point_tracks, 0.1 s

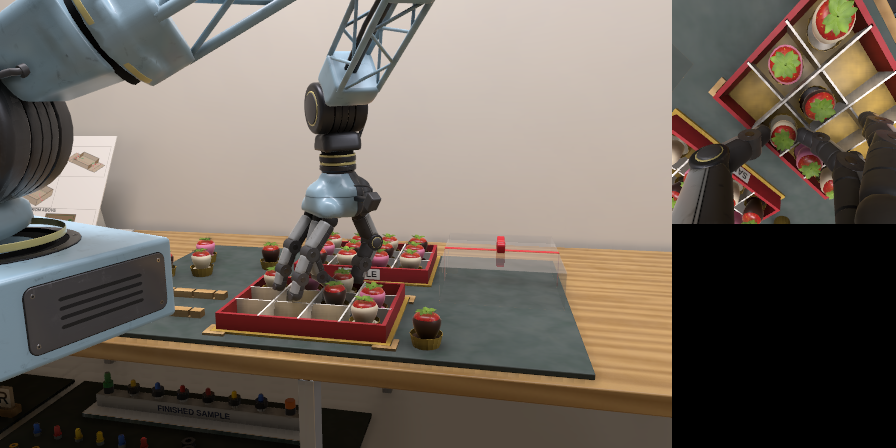R 10 85 1004, 4 98 22, -86 14 -49, 31, tips 0 -29 176, 30 103 172, 0 25 178, -30 102 172. Camera 353, -2 -98 -21
0: (338.4, 203.6, 0.979)
1: (353.9, 270.7, 1.017)
2: (328.1, 276.3, 0.992)
3: (0.000, -0.029, 0.176)
4: (0.030, 0.103, 0.172)
5: (0.000, 0.025, 0.178)
6: (-0.030, 0.102, 0.172)

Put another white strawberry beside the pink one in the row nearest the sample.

0: (338.5, 204.0, 0.979)
1: (353.4, 271.1, 1.017)
2: (328.7, 276.5, 0.993)
4: (0.030, 0.103, 0.173)
